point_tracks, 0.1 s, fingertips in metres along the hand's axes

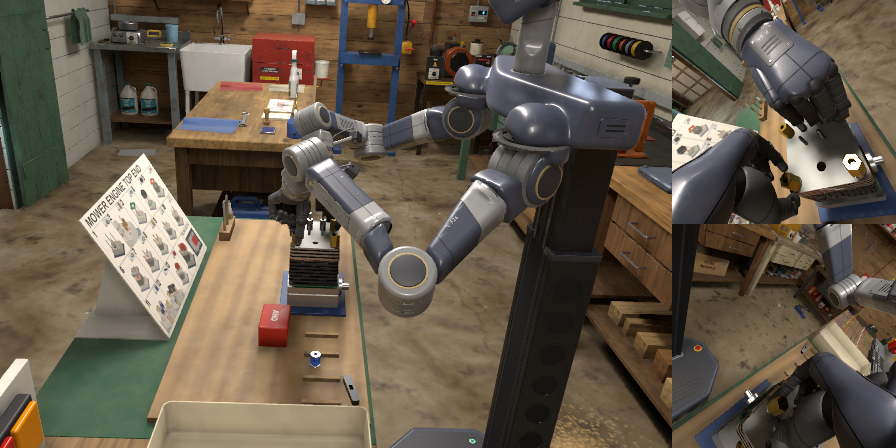R -5 -7 1316, -5 91 40, 41 39 -83, 14, tips 15 26 124, 15 67 125, 7 43 74, -10 40 65, -21 39 59. L -87 24 1234, -5 91 41, 31 40 -86, 16, tips 15 -25 124, 15 -70 126, 6 -43 74, -10 -41 66, -21 -39 60. Base. Camera 722, 6 -91 -41
0: (335.6, 170.0, 1.267)
1: (329.7, 216.9, 1.330)
2: (335.8, 222.7, 1.302)
3 thumb: (0.015, 0.026, 0.124)
4 index: (0.015, 0.067, 0.125)
5 middle: (0.007, 0.043, 0.074)
6 ring: (-0.010, 0.040, 0.065)
7 little: (-0.021, 0.039, 0.059)
10: (295.9, 181.5, 1.185)
11: (296.7, 237.6, 1.218)
12: (292.4, 230.5, 1.250)
13 thumb: (0.015, -0.025, 0.124)
14 index: (0.015, -0.070, 0.126)
15 middle: (0.006, -0.043, 0.074)
16 ring: (-0.010, -0.041, 0.066)
17 little: (-0.021, -0.039, 0.060)
base: (0.000, 0.000, 0.000)

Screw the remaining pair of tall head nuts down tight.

0: (335.9, 169.7, 1.266)
1: (329.7, 217.2, 1.326)
2: (336.7, 221.7, 1.304)
3 thumb: (0.015, 0.030, 0.124)
4 index: (0.015, 0.064, 0.125)
5 middle: (0.007, 0.044, 0.074)
6 ring: (-0.010, 0.040, 0.066)
10: (296.3, 181.2, 1.185)
11: (299.6, 236.8, 1.221)
12: (290.3, 230.7, 1.246)
14 index: (0.014, -0.070, 0.125)
15 middle: (0.006, -0.044, 0.074)
